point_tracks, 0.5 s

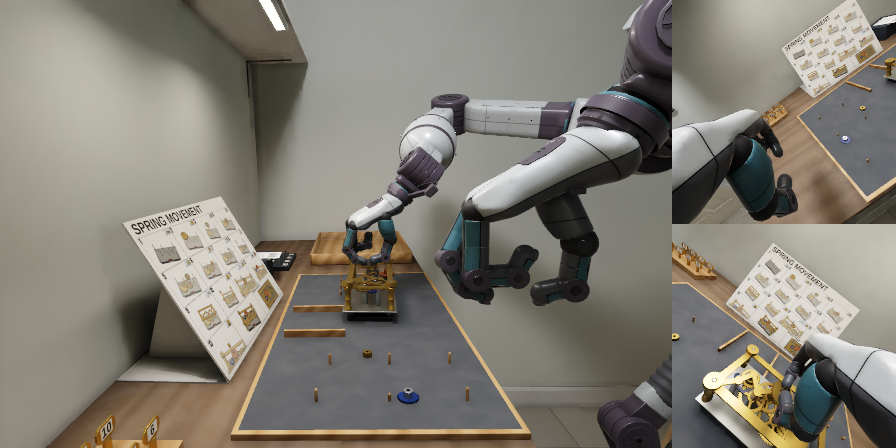R 70 95 946, -4 98 17, -100 -3 -8, 0, tips 24 42 133, 28 67 136, 9 56 79. L 170 78 393, 3 99 16, 99 -1 -12, 18, tips 24 -31 133, 26 -85 135, 9 -54 93. Base. Camera 357, -3 -99 -16
0: (368.3, 212.6, 0.925)
1: (369.6, 264.0, 0.947)
2: (361.0, 263.8, 0.945)
3: (0.024, 0.042, 0.133)
4: (0.028, 0.067, 0.136)
5: (0.009, 0.056, 0.079)
10: (516.9, 179.3, 0.374)
11: (532.3, 304.8, 0.391)
12: (491.4, 304.2, 0.395)
13: (0.024, -0.031, 0.133)
14: (0.026, -0.085, 0.135)
15: (0.009, -0.054, 0.093)
base: (0.000, 0.000, 0.000)

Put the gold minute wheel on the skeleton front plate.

0: (368.2, 216.6, 0.924)
1: (369.9, 267.8, 0.946)
2: (361.0, 267.2, 0.948)
3: (0.026, 0.050, 0.130)
4: (0.029, 0.060, 0.131)
5: (0.009, 0.055, 0.080)
10: (517.0, 179.1, 0.374)
11: (532.5, 304.6, 0.391)
12: (491.4, 304.1, 0.395)
13: (0.024, -0.032, 0.133)
